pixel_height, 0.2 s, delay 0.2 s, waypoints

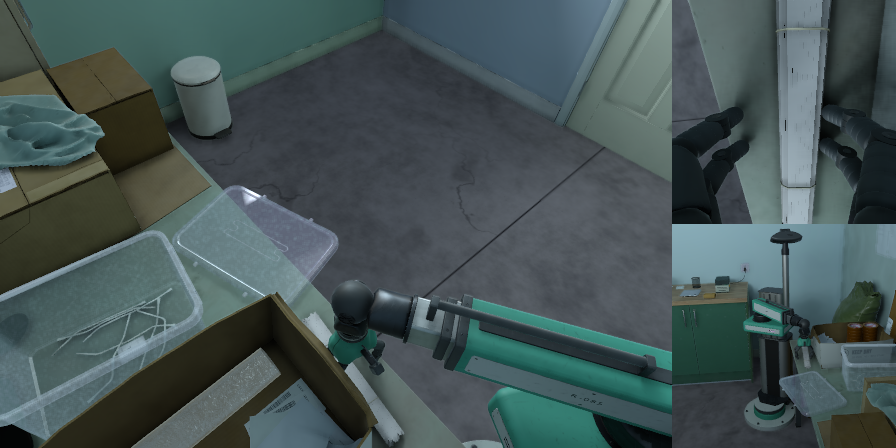R 37 915 368, 3 100 -4, -82 0 -58, 73, tips 18 -45 147, 18 44 147, -18 44 147, -18 -44 146. Camera 931, 0 77 64, 100 0 0

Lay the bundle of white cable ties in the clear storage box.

R351363014499500499473t500511500i500481500m500481500r500519500
